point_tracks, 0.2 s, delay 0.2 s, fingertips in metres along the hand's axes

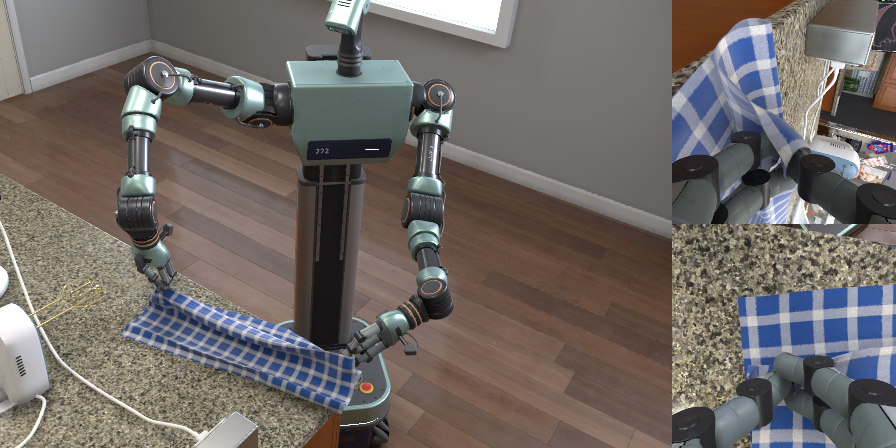R -416 139 1628, 1 69 72, 92 28 -28, 0, tips 0 -4 145, 12 2 147, -12 7 147. L 26 284 1493, -84 50 -22, -18 -64 -75, 0, tips 0 6 146, 12 -5 149, -12 2 146. Camera 2061, 6 -82 -56
0: (148.1, 248.0, 1.542)
1: (154.9, 280.6, 1.631)
2: (162.1, 283.2, 1.626)
3 thumb: (0.000, -0.004, 0.145)
4 index: (0.012, 0.002, 0.147)
5 middle: (-0.012, 0.007, 0.147)
10: (392.6, 324.8, 1.520)
11: (346.3, 351.8, 1.486)
12: (347.8, 356.3, 1.501)
13 thumb: (0.000, 0.006, 0.146)
14 index: (0.012, -0.005, 0.149)
15 middle: (-0.012, 0.002, 0.146)

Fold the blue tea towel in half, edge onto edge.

0: (141.8, 238.8, 1.507)
1: (146.1, 275.9, 1.590)
2: (153.5, 278.5, 1.584)
3 thumb: (0.000, 0.002, 0.142)
4 index: (0.012, -0.002, 0.145)
5 middle: (-0.012, 0.000, 0.144)
10: (389.5, 323.8, 1.497)
11: (343.6, 351.5, 1.455)
12: (344.5, 356.1, 1.471)
13 thumb: (0.000, -0.007, 0.140)
14 index: (0.012, 0.010, 0.142)
15 middle: (-0.012, 0.009, 0.142)
